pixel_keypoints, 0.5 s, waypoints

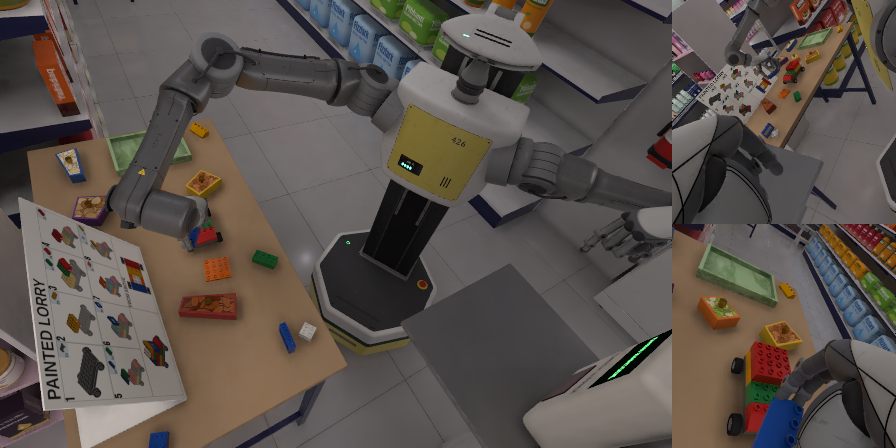R -350 23 872, -17 62 77, -3 -78 62, 57, tips 13 14 134, 26 88 135, 7 88 135, -11 47 60. L 535 52 703, -16 61 77, 98 16 7, 55, tips 11 -2 134, 16 -100 136, 7 -47 80, -11 -44 71. Base. Camera 867, 16 -61 -77

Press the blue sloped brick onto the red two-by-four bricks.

R345429546342491549361467536t502537491i498480497m499482496r500500500 L825480500789542500755534500t500499500m500500500r500500499 B500500500
